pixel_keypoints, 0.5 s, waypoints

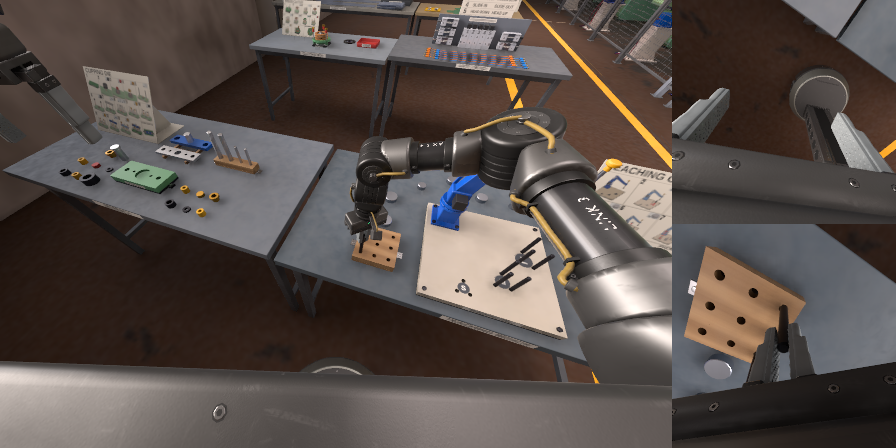R 83 43 699, 0 61 79, -92 31 -24, 11. L -423 -135 331, 0 61 79, 100 2 -2, 110. Base. Head 2 52. Camera 672, 0 -61 -79

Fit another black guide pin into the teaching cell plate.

R562486429555522437549526440 L119205498 B500500500
